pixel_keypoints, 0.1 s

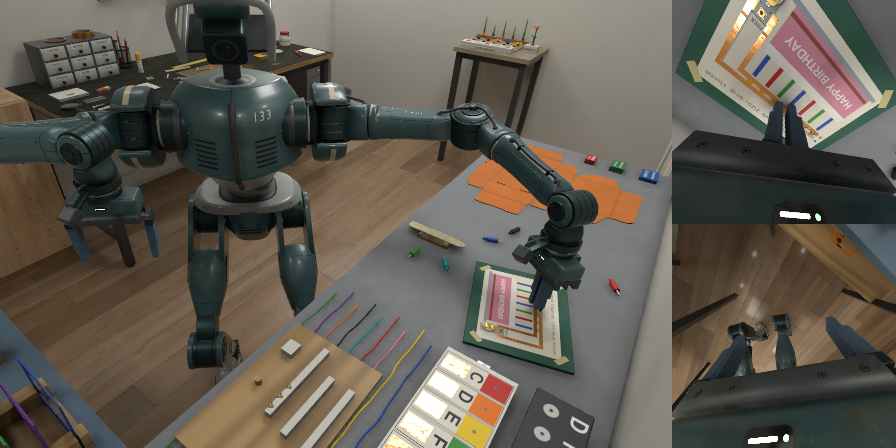R -390 50 791, -3 82 57, -99 6 -13, 110. L 397 150 861, -4 85 53, -16 -53 83, 6. Base. Camera 635, 3 -82 -57

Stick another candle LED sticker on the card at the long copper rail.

R267455500 L717540503694605507703622501 B500500500
